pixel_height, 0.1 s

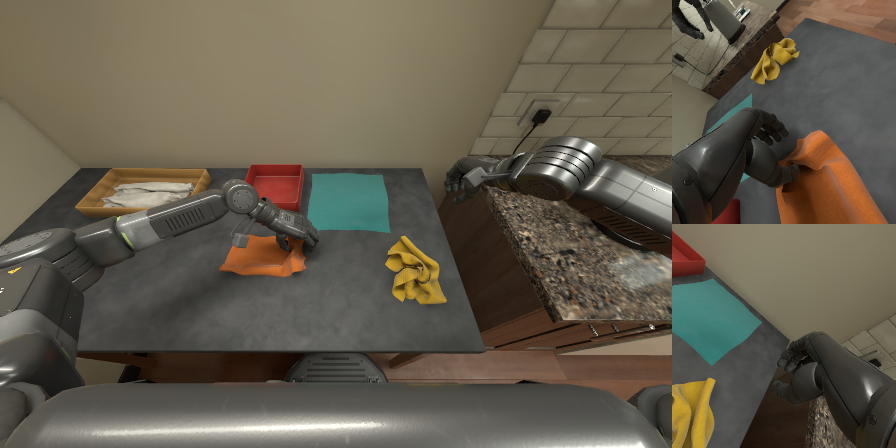R 287 390 388, -2 99 14, -13 -14 98, 22, tips 15 29 124, 21 65 125, 4 65 125, -13 65 122, -28 67 109. L -109 552 333, 0 100 0, -100 0 0, 48, tips 15 -15 125, 21 -78 125, 4 -78 125, -13 -78 122, -28 -80 109. Base. Head 0 53. Camera 593, 0 80 60, 100 0 0

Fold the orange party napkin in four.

R453193203500500500501t500500500i500501501m500500500r500500500l500500500 L294244052500500500499t500500500i500500499m500500500r501500500l500500500 B500500500
